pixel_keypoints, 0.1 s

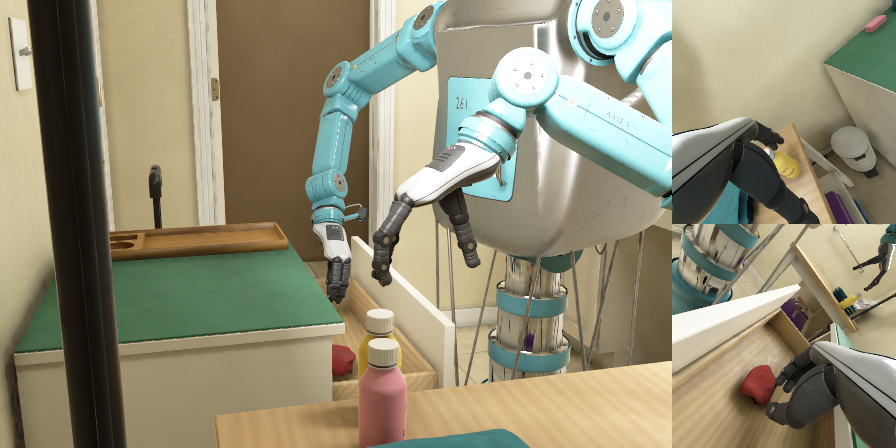R -5 138 1386, -12 97 21, 23 23 -95, 26, tips 15 26 124, 21 67 126, 4 67 125. L 103 45 777, 1 97 23, 92 -10 38, 96, tips 15 12 123, 21 -106 124, 4 -106 125. Base. Camera 1185, -1 -97 -23

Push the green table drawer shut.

R503488507495570504500579509t500500500m500500500
